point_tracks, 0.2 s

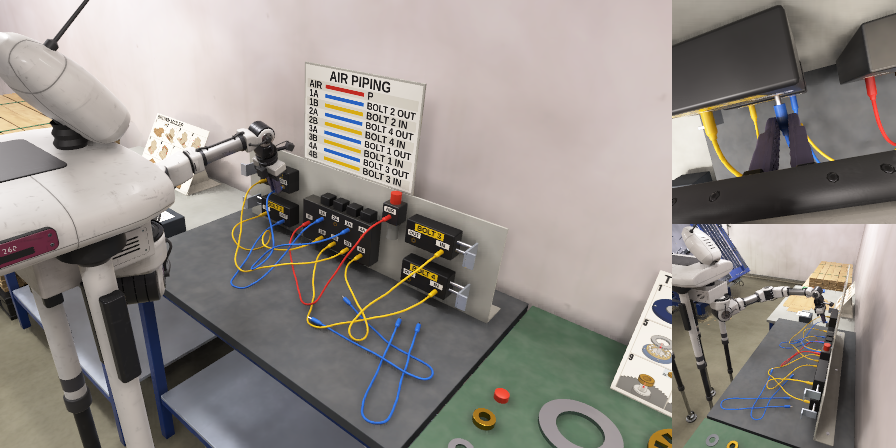R -203 -121 1647, 11 68 72, 74 43 -52, 12. Base. Camera 1705, 4 -89 -46
0: (267.3, 159.4, 1.561)
1: (271.6, 185.2, 1.655)
2: (278.0, 188.9, 1.639)
base: (0.000, 0.000, 0.000)

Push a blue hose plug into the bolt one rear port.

0: (269.7, 159.2, 1.567)
1: (275.1, 185.4, 1.659)
2: (279.1, 187.7, 1.649)
